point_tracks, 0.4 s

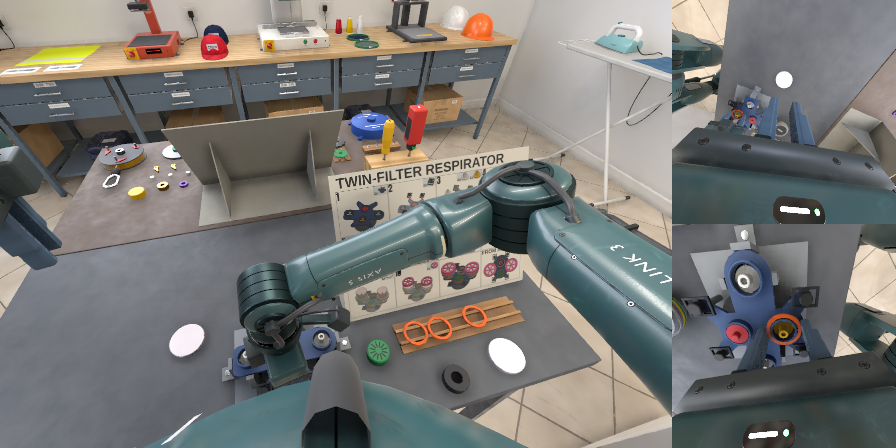R -79 230 472, -1 71 70, 39 65 -65, 47. L -332 29 330, 0 71 70, -42 -64 64, 17. Base. Head 0 45. Camera 570, 0 -71 -70
0: (276.5, 331.6, 0.388)
1: (280.7, 346.2, 0.494)
2: (292.3, 386.1, 0.451)
10: (-59.3, 156.0, 0.245)
11: (45.2, 237.4, 0.342)
12: (37.5, 260.5, 0.318)
base: (0.000, 0.000, 0.000)
head: (0.000, 0.780)

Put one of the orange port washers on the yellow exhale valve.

0: (277.0, 333.4, 0.392)
1: (281.4, 348.4, 0.497)
2: (292.3, 385.9, 0.455)
